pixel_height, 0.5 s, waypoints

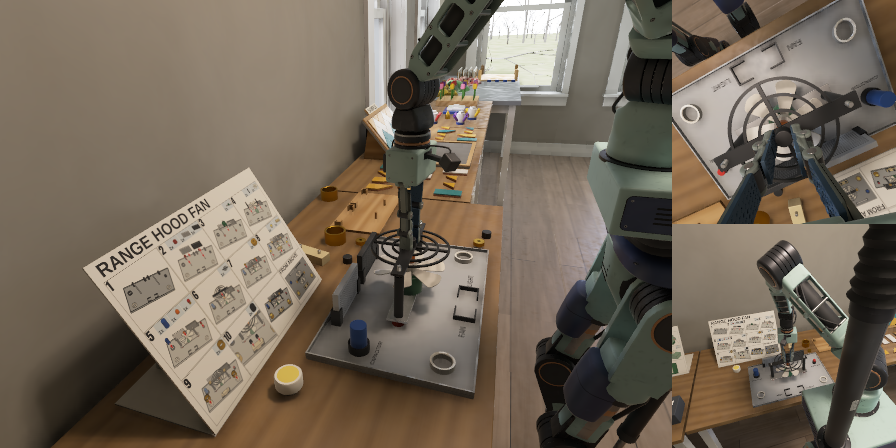R 126 385 728, 0 100 -1, -54 0 -84, 22. Base. Camera 535, -2 44 90, 100 5 0

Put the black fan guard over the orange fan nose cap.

R409238143500500500490 B500500500
